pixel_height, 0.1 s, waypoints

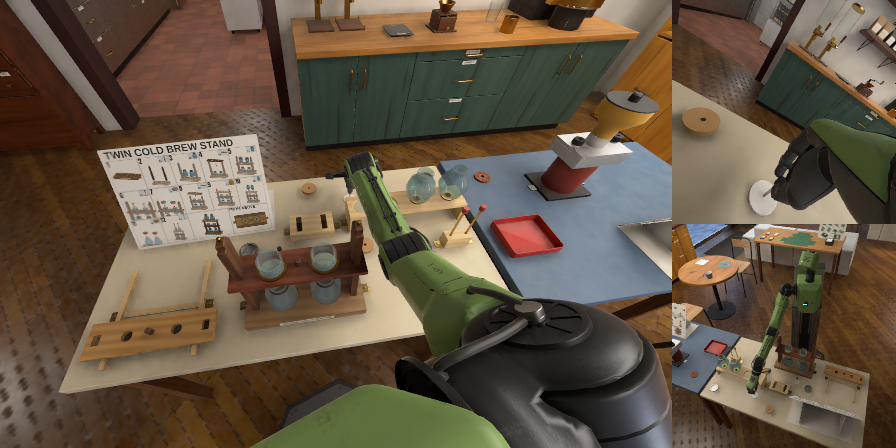R 48 631 650, 0 100 6, 1 -6 100, 7, tips 16 35 125, 21 59 125, 4 56 126, -10 40 66. Base. Head -25 52. Camera 685, 0 79 61, 100 0 0

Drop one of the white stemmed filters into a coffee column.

R349187054500500500493t499502500i500498500m501497499r500500500 B501500500
